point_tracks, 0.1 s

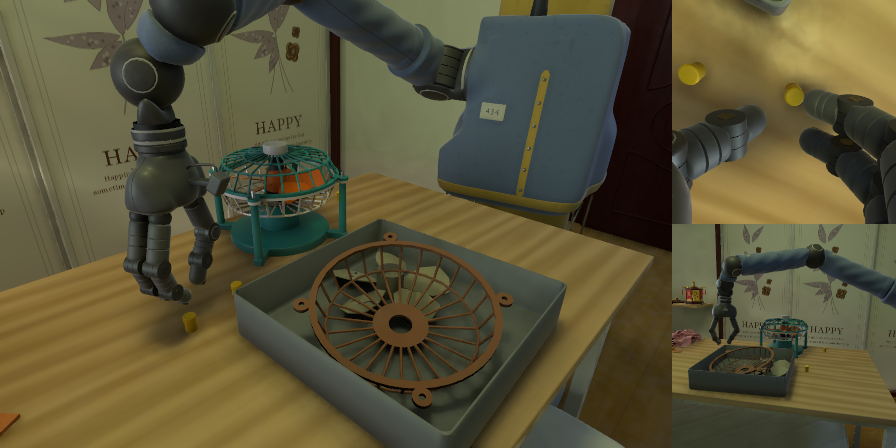R -206 75 571, 2 93 37, -37 35 -86, 25, tips 0 -24 177, 15 23 178, -15 23 178. Base. Camera 384, -1 -90 -43
0: (169.1, 194.3, 0.527)
1: (194.8, 271.0, 0.591)
2: (172.5, 286.2, 0.552)
3: (0.000, -0.024, 0.177)
4: (0.015, 0.023, 0.178)
5: (-0.015, 0.023, 0.178)
base: (0.000, 0.000, 0.000)

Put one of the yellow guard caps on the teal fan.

0: (166.1, 206.0, 0.524)
1: (191.5, 282.7, 0.586)
2: (168.3, 298.4, 0.547)
3: (0.000, -0.025, 0.177)
